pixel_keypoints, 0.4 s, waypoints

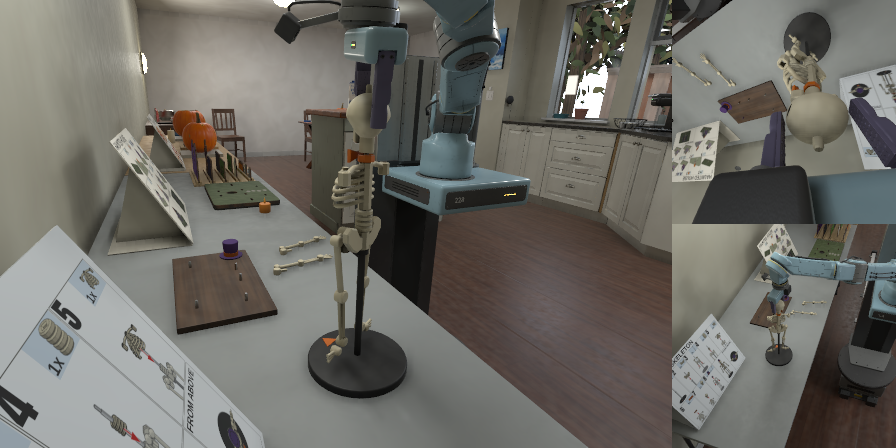R 32 -145 472, -5 91 42, 21 42 -88, 62. Camera 363, 2 -95 -31

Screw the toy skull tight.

R526157491489316460538332510
